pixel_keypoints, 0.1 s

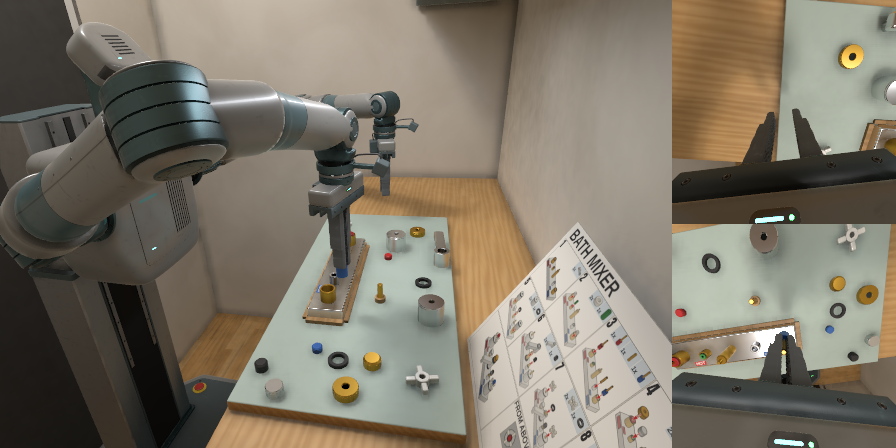R 12 71 801, 6 91 41, -49 39 -78, 7. L 154 -108 1269, 6 91 42, 1 42 -91, 29. Base. Camera 556, -5 -91 -42

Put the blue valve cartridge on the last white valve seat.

R485472527492550522487557529 L547392500 B500500500
